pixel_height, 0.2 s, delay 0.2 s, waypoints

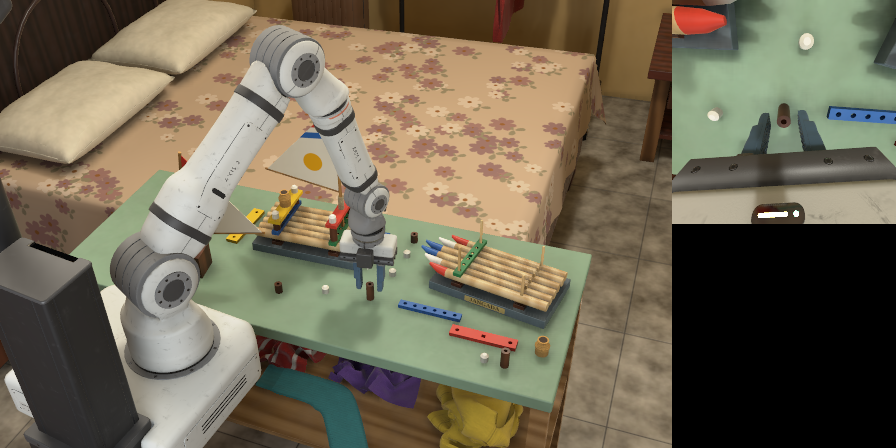R 8 1112 1291, 0 100 0, 97 0 -24, 34. Camera 1154, -3 59 80, 100 6 0

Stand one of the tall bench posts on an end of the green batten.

R369285035501500498500
